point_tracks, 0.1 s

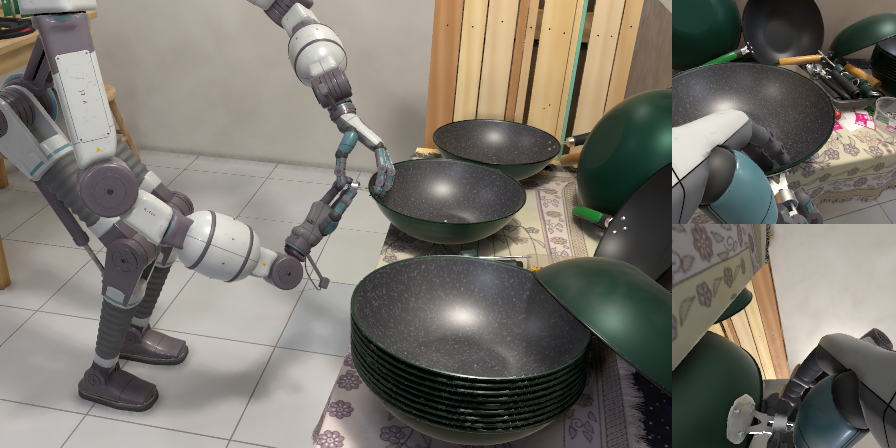R 36 -81 1706, 63 -65 -43, 6 -51 86, 17, tips 21 36 153, 29 76 154, 6 70 154. L 46 -96 1699, -23 97 -11, -96 -21 16, 69, tips 27 -28 154, 35 -113 156, 8 -121 156. Base. Camera 1347, 2 -89 -46
0: (318.5, 221.6, 1.758)
1: (349.8, 192.4, 1.690)
2: (350.4, 185.0, 1.722)
3: (0.021, 0.036, 0.153)
4: (0.029, 0.076, 0.154)
5: (0.006, 0.070, 0.154)
10: (366.4, 133.4, 1.713)
11: (336.5, 178.1, 1.706)
12: (373.2, 186.0, 1.693)
13: (0.027, -0.028, 0.154)
14: (0.035, -0.113, 0.156)
15: (0.008, -0.121, 0.156)
base: (0.000, 0.000, 0.000)

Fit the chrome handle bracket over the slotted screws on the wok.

0: (318.6, 221.7, 1.758)
1: (349.9, 191.1, 1.696)
2: (350.3, 186.3, 1.716)
3: (0.021, 0.035, 0.153)
4: (0.028, 0.076, 0.154)
5: (0.006, 0.071, 0.154)
10: (366.4, 133.9, 1.712)
11: (339.0, 179.2, 1.705)
12: (370.0, 185.9, 1.693)
13: (0.026, -0.033, 0.153)
14: (0.032, -0.118, 0.154)
15: (0.005, -0.122, 0.153)
